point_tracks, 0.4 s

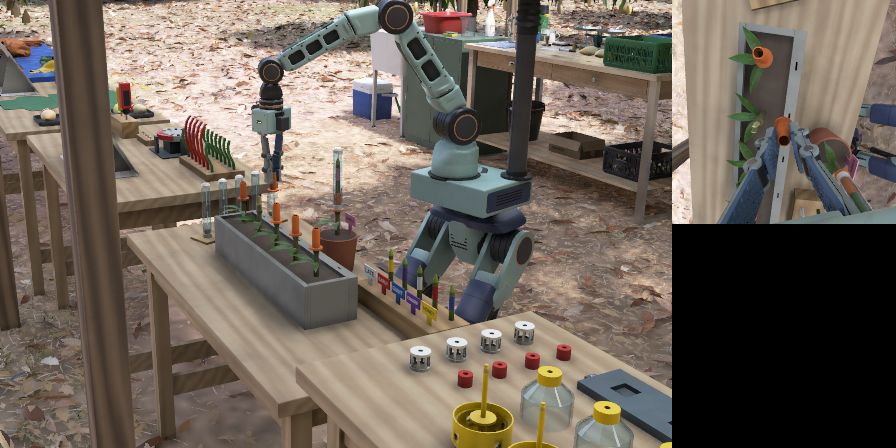R -171 -134 2304, 0 95 31, 64 -24 73, 18. Camera 1550, 1 -95 -31
0: (270.9, 130.1, 2.266)
1: (266.9, 175.0, 2.290)
2: (276.7, 172.3, 2.318)

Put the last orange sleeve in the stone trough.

0: (256.7, 130.8, 2.232)
1: (252.8, 176.2, 2.258)
2: (263.3, 173.9, 2.281)
